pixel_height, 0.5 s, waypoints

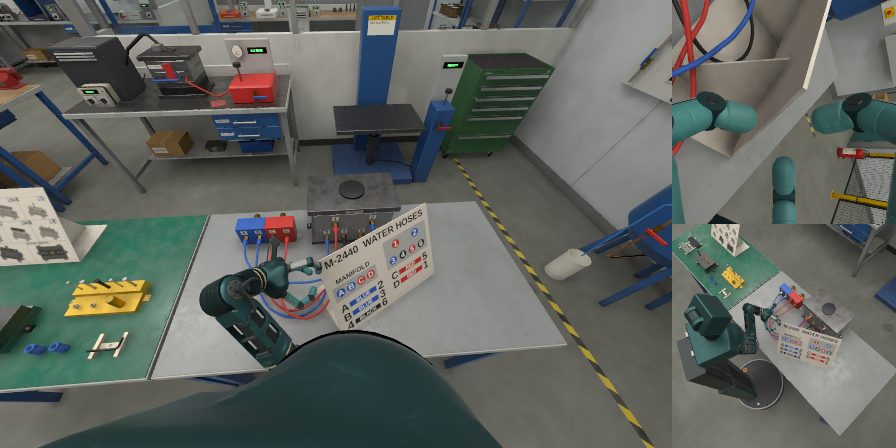R -52 565 270, 85 48 23, 47 -48 -74, 44, tips 0 -30 137, 26 15 136, -26 15 136. Base. Camera 800, 0 78 63, 100 0 0

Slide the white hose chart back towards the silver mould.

R328278211502498499488t500507499i494497500m506497500 B500500500
